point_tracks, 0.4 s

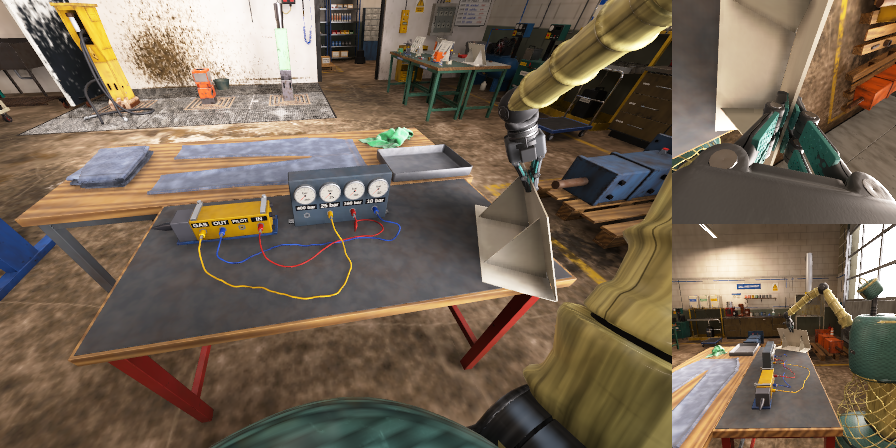R 564 -121 713, 47 77 44, 81 -18 -55, 3. Base. Head -20 41. Camera 616, 0 -76 -65
0: (523.5, 144.1, 0.660)
1: (523.9, 182.7, 0.719)
2: (533.7, 180.5, 0.706)
base: (0.000, 0.000, 0.000)
head: (-0.346, 0.708)

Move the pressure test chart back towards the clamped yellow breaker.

0: (527.5, 135.7, 0.645)
1: (528.2, 175.6, 0.703)
2: (537.1, 173.6, 0.692)
